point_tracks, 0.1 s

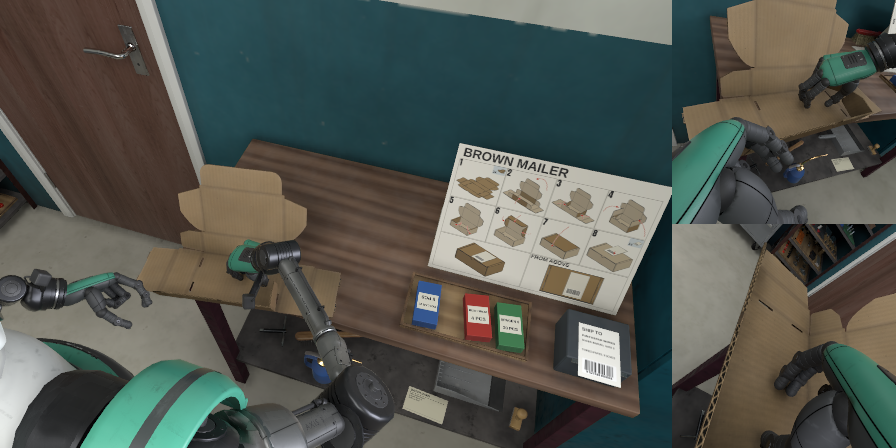R -195 125 1091, 6 47 88, -91 -34 25, 42, tips 15 17 124, 24 74 125, 6 76 125, -10 40 66, -22 39 60. L -411 180 966, 68 68 28, -37 65 -67, 43, tips 15 -18 124, 24 -76 125, 6 -76 125, -10 -40 66, -22 -39 60. Base. Camera 1737, -1 -61 -79
0: (237.9, 256.3, 0.985)
1: (262.3, 282.2, 1.083)
2: (239.1, 272.2, 1.099)
3: (0.015, 0.017, 0.124)
4: (0.024, 0.074, 0.125)
5: (0.006, 0.076, 0.125)
6: (-0.010, 0.040, 0.066)
7: (-0.022, 0.039, 0.060)
10: (85.8, 273.1, 0.932)
11: (124.2, 322.9, 0.945)
12: (144.1, 299.4, 0.987)
13: (0.015, -0.018, 0.124)
14: (0.024, -0.076, 0.125)
15: (0.006, -0.076, 0.125)
16: (-0.010, -0.040, 0.066)
17: (-0.022, -0.039, 0.060)
base: (0.000, 0.000, 0.000)

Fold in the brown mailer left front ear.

0: (239.1, 260.5, 0.999)
1: (263.6, 286.1, 1.096)
2: (241.1, 276.4, 1.113)
3: (0.017, 0.024, 0.124)
4: (0.025, 0.087, 0.126)
7: (-0.021, 0.039, 0.059)
10: (88.9, 278.4, 0.957)
11: (127.7, 325.9, 0.962)
12: (147.2, 302.4, 1.005)
16: (-0.010, -0.040, 0.067)
17: (-0.021, -0.039, 0.060)
